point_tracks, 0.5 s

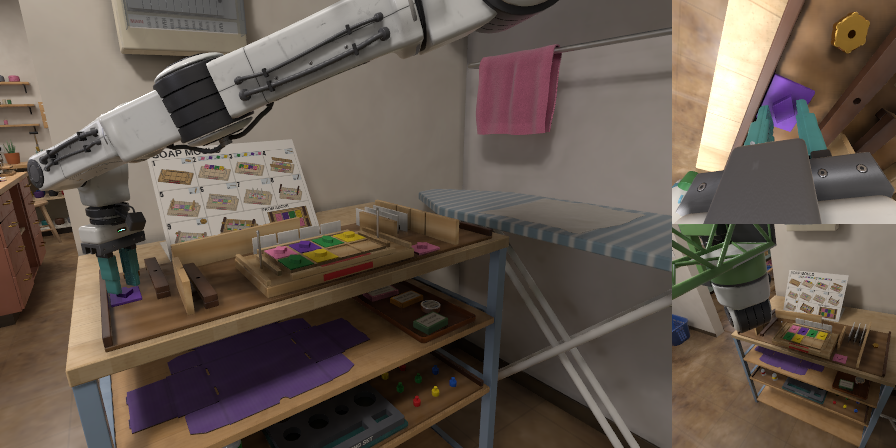R -407 113 745, 5 96 26, 39 -26 89, 30. Base. Camera 1162, -5 -96 -26
0: (109.9, 221.3, 0.714)
1: (110.6, 287.2, 0.723)
2: (133.3, 277.0, 0.767)
base: (0.000, 0.000, 0.000)

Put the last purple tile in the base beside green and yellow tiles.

0: (110.9, 226.4, 0.717)
1: (111.5, 291.9, 0.726)
2: (134.1, 281.5, 0.770)
